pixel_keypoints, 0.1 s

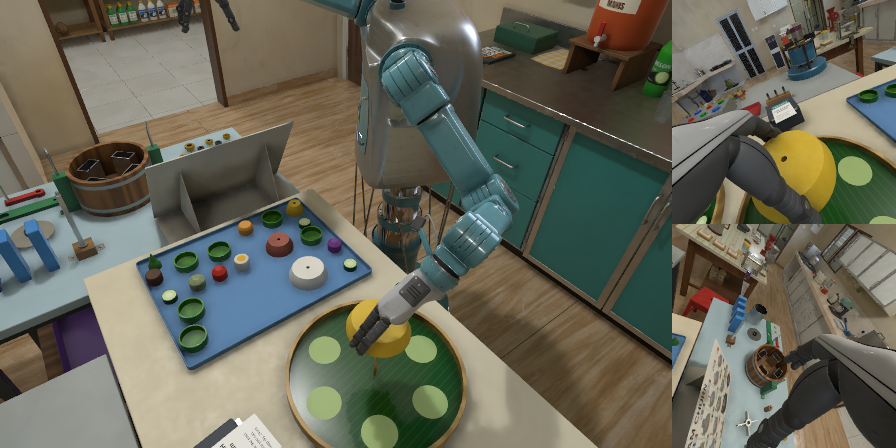R -295 -463 1056, 1 76 65, -100 2 -2, 96, tips 15 -12 123, 21 106 124, 4 106 125. L 75 177 785, -27 61 75, 68 -42 60, 96, tips 15 12 123, 21 -104 125, 4 -103 126. Base. Camera 813, 0 -76 -65

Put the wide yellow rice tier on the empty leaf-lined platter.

R364129500 L568600501559626497522677505t502480504i500515503m500506501
